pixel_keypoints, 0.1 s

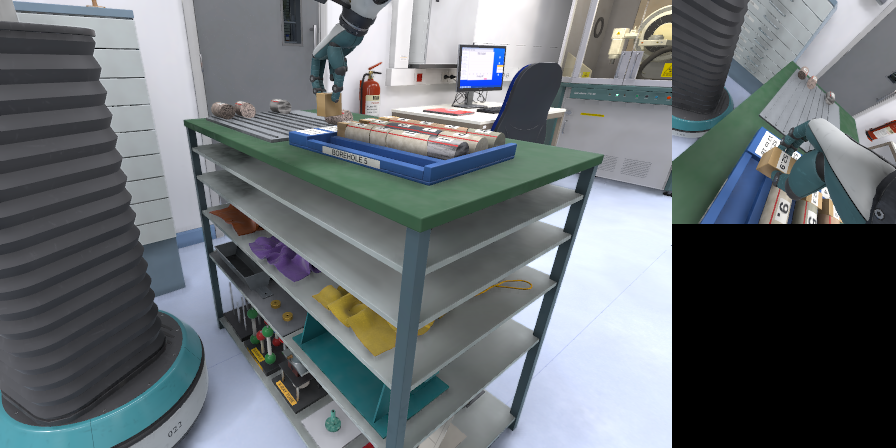R -15 -275 767, -1 91 41, -65 -31 69, 24, tips 15 28 124, 23 67 125, 7 67 125, -10 42 56, -22 41 51. Base. Camera 1060, 1 -91 -41

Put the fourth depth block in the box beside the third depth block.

R491211499496306506487305492t504532487i498483495m499484494r500500500l501499501
